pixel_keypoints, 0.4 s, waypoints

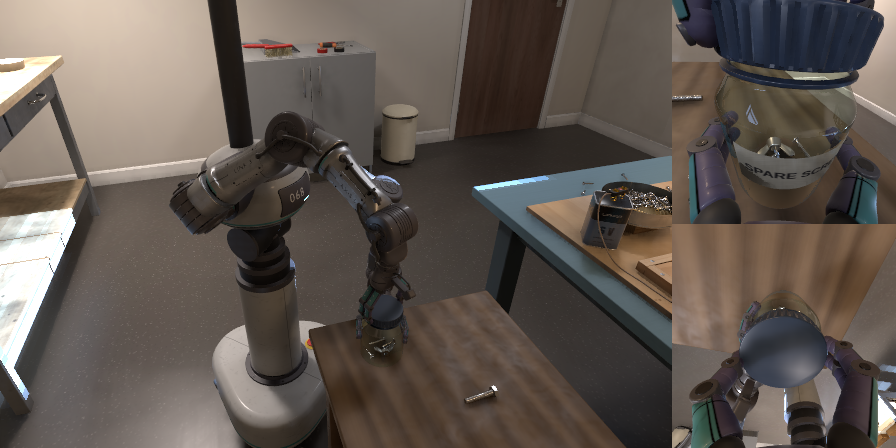R 83 147 757, -1 83 56, -83 30 -46, 60, tips 0 -37 96, 8 35 96, -8 35 96. L 83 203 796, -7 67 -74, -100 -2 7, 71, tips 0 40 96, 8 -42 97, -8 -42 97. Camera 1293, -2 -85 -53

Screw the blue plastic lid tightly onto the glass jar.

R551544500566611501527639499t500498501i500503500m500501500 L543589500518663499571665501t500503500i500498501m500498501
